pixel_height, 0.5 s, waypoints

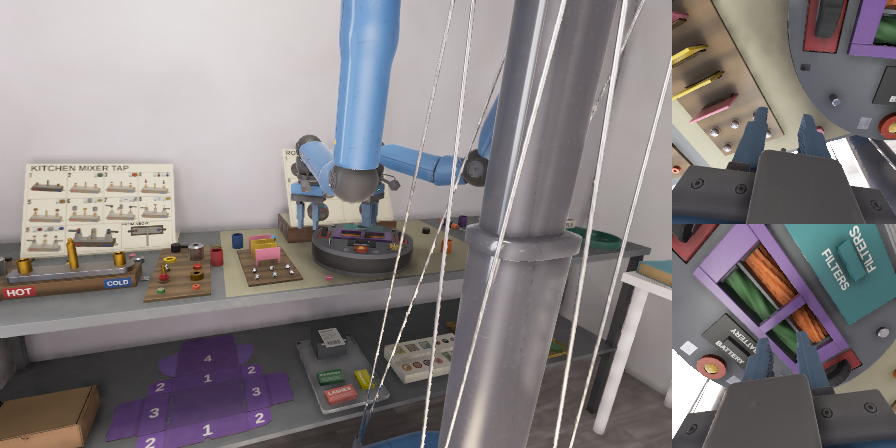R 119 297 1080, 0 100 0, 56 0 83, 28. L -72 290 1000, 0 100 1, 98 0 -22, 35. Base. Camera 422, 1 28 96, 100 -4 0

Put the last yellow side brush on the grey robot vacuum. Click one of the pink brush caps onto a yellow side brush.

R345221125500528500500 L301228128499504500500 B500500500
